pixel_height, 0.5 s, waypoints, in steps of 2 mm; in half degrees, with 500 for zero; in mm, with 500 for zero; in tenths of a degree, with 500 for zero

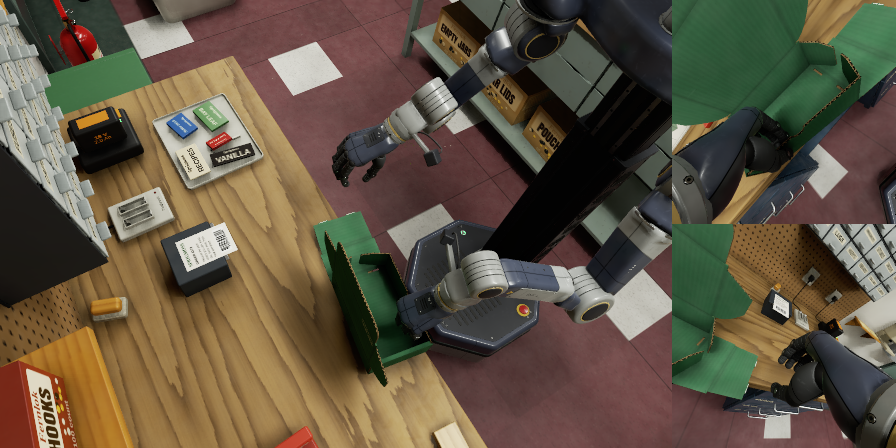R 85 856 571, -13 99 -4, -96 -14 -26, 32, tips 15 24 125, 21 70 125, 4 71 126, -13 71 122, -27 73 109. L 215 971 303, 17 98 3, 96 -18 22, 0, tips 16 -41 124, 22 -55 125, 5 -53 124, -13 -51 122, -27 -51 109. Base. Camera 1899, 4 88 47, 100 -5 0

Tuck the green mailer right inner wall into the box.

R363206507501522482499t500500500i500500500m500500500r500500500l500500500 L393336463501540495500t503473487i498517493m500506497r501504498l500500500 B500500500
